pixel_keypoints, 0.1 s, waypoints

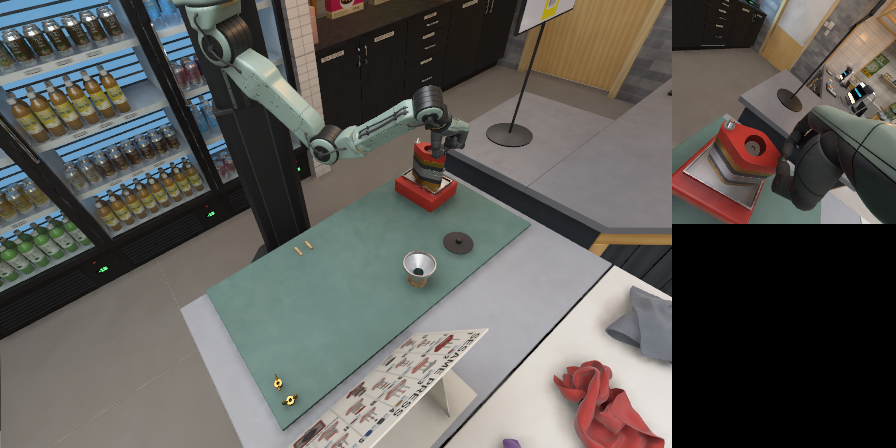R 340 -219 1049, 13 67 73, 76 -54 36, 1, tips 22 40 129, 25 68 131, 8 53 78, -13 50 69. Base. Camera 1685, -10 -69 -72

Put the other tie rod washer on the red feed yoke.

R611344499605396501607393498t500502499i500498499m500500501r500500500 B500500500
